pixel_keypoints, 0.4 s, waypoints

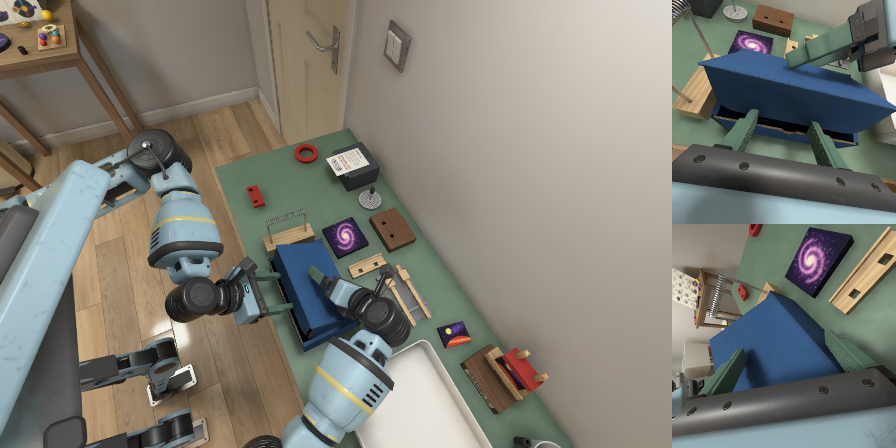R -9 132 761, -49 -24 84, 74 38 55, 109. L -129 156 732, 62 10 78, 43 79 -44, 70. Base. Camera 814, 6 -52 -85

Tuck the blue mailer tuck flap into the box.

R520621501471583504513590498 L409599505453627517439577516 B500500500
